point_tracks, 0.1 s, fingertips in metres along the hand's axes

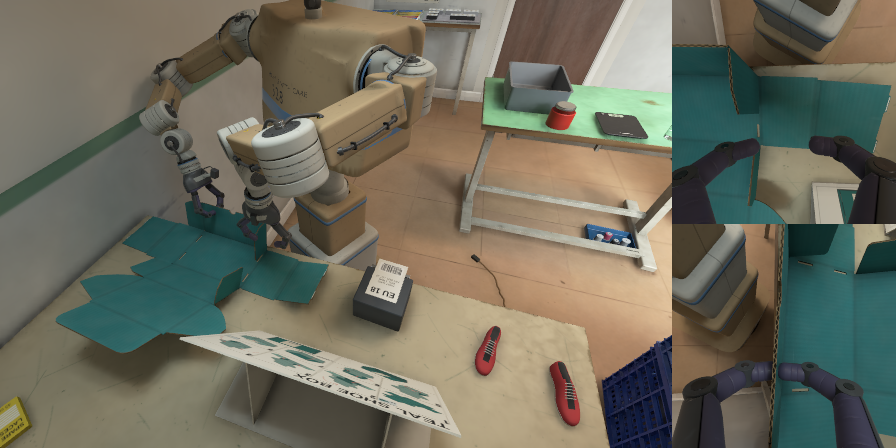R -370 -25 984, 31 87 37, -36 47 -81, 0, tips 0 -14 129, 0 1 128. L -181 50 834, -5 69 72, 95 26 -19, 46, tips 0 32 130, 0 -31 131. Base. Camera 735, -3 -71 -70
0: (195.6, 178.7, 0.939)
1: (216.3, 213.5, 0.992)
2: (212.0, 216.4, 0.975)
3 thumb: (0.000, -0.014, 0.129)
4 index: (0.000, 0.001, 0.128)
10: (259.7, 208.8, 0.748)
11: (277.0, 245.8, 0.828)
12: (253.8, 238.9, 0.840)
13 thumb: (0.000, 0.032, 0.130)
14 index: (0.000, -0.031, 0.131)
base: (0.000, 0.000, 0.000)

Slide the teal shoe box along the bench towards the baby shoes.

0: (204.5, 179.3, 0.938)
1: (223.9, 214.6, 0.989)
2: (219.4, 217.5, 0.973)
3 thumb: (0.000, 0.001, 0.120)
4 index: (0.000, -0.020, 0.112)
10: (253.9, 196.8, 0.721)
11: (271.8, 236.4, 0.801)
12: (248.2, 228.6, 0.814)
